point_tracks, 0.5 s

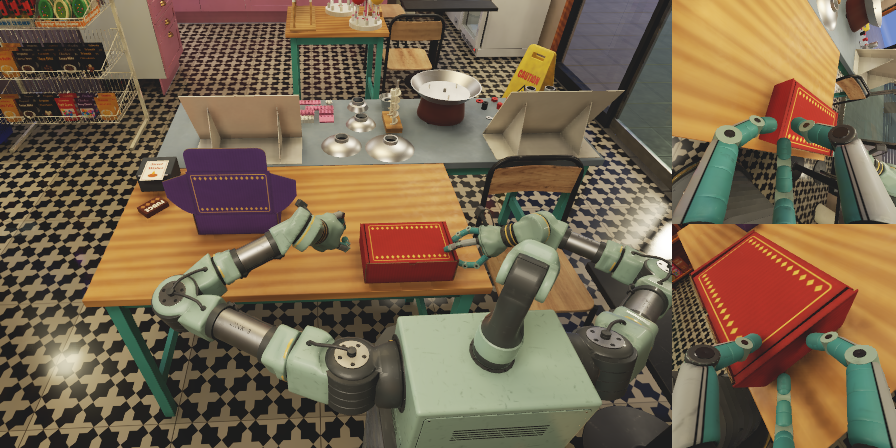R 343 75 1282, -73 27 62, 67 13 73, 59, tips 0 -37 146, 33 18 147, -32 18 147. L 10 27 1162, 35 6 93, 32 -95 -5, 20, tips 0 18 147, 15 -9 147, -15 -9 147. Base. Camera 985, 1 -74 -67
0: (493.7, 238.6, 1.208)
1: (447.3, 247.9, 1.253)
2: (460.2, 250.2, 1.311)
3: (0.000, -0.037, 0.146)
4: (0.033, 0.018, 0.147)
5: (-0.032, 0.018, 0.147)
10: (321.1, 231.0, 1.051)
11: (341.1, 226.0, 1.161)
12: (336.3, 240.3, 1.164)
13: (0.000, 0.018, 0.147)
14: (0.015, -0.009, 0.147)
15: (-0.015, -0.009, 0.147)
base: (0.000, 0.000, 0.000)

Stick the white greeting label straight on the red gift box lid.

0: (502.3, 217.4, 1.165)
1: (456.0, 233.1, 1.215)
2: (471.7, 239.5, 1.263)
4: (0.032, 0.019, 0.147)
10: (258.4, 258.2, 1.013)
11: (284.6, 242.9, 1.120)
12: (283.1, 258.0, 1.126)
14: (0.016, -0.009, 0.147)
